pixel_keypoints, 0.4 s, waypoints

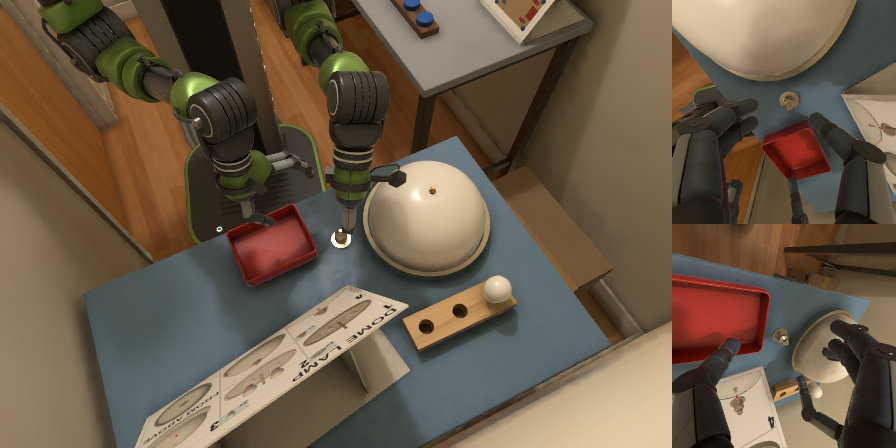R -91 -52 873, 50 24 83, 59 -79 -13, 99, tips 0 -59 146, 12 58 147, -12 58 147. L 30 -26 860, 4 41 91, -13 90 -40, 55, tips 0 36 145, 12 -36 146, -12 -36 147. Base. Camera 868, -5 -46 -89

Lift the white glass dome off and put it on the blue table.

R501416491522509460517418536t500499500i500500500m500500500 L594372439580464443581404450t500500500i500499500m500500500 B500500500
